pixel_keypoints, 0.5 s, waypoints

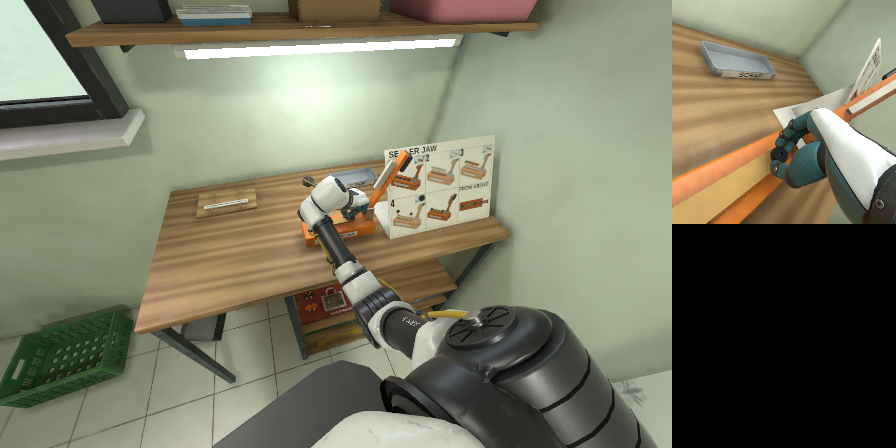R 53 -35 808, 7 60 80, 62 -65 44, 19, tips 16 29 124, 23 63 125, 6 63 125, -10 41 57, -22 41 52. Base. Head -34 45. Camera 1449, 2 -68 -73

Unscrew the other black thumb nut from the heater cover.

R520446497516488503514479497t499515495i499492498m500494498r500501498l500500500 B500500500 E501500
